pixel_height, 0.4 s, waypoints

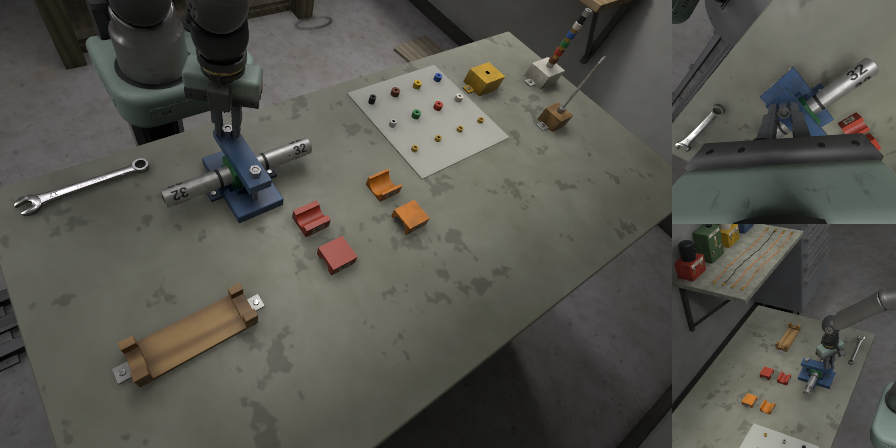R -99 531 516, 0 100 0, 100 0 -4, 18. Camera 631, 14 83 54, 99 -17 0

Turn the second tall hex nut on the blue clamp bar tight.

R227127101500588500490
